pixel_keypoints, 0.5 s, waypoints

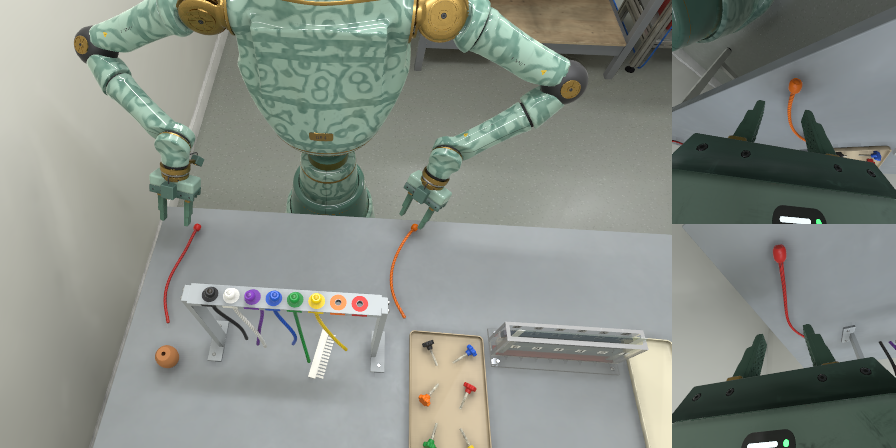R -409 -16 1147, -18 84 51, 97 24 -5, 52. L 210 -17 1226, -30 73 62, 73 59 -34, 52. Base. Camera 1109, 0 -51 -86

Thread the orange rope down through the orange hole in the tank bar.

R353439563342487571364502560 L594438500586501500565478500 B500500500
